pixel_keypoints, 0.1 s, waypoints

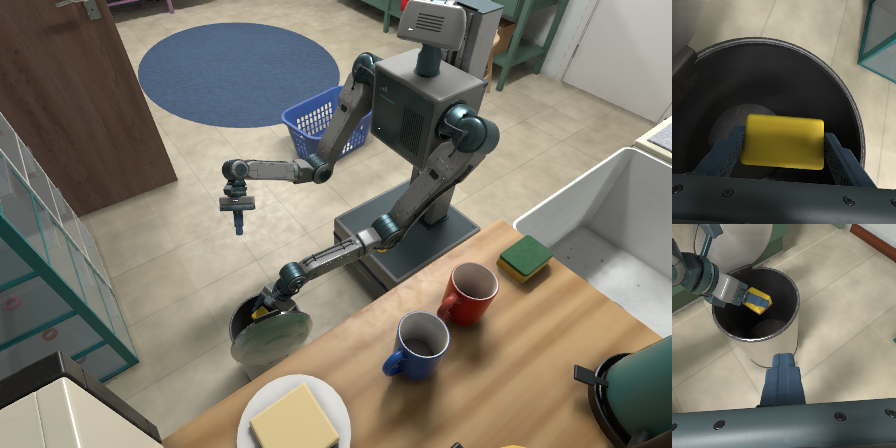R -330 26 1312, 4 99 11, -100 4 -4, 0. L -239 317 1298, -50 74 45, -73 -64 25, 79. Camera 1548, 0 -67 -74

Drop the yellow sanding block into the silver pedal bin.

R401458500406510500400510500 L444601494415616497442657491
